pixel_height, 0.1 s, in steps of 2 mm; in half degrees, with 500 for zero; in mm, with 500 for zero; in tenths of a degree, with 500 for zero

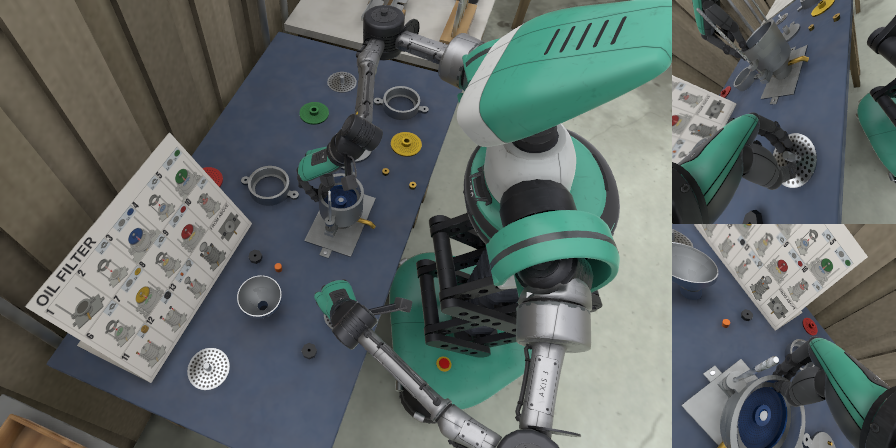R -45 919 643, 7 100 2, -99 7 8, 0, tips 15 38 124, 24 50 125, 6 52 125, -10 43 56, -22 42 51. L 11 1008 395, 0 100 0, 31 0 -95, 23, tips 15 -28 124, 24 -66 125, 6 -66 126, -10 -40 66, -21 -39 60. Base. Camera 1810, 0 85 52, 100 1 0

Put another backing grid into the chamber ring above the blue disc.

R317193446500500500500t500499500i500501500m501500500r500499500l501500500 L342310401500500500492t500496500i500504500m500506500r500500499l500500500 B500500500
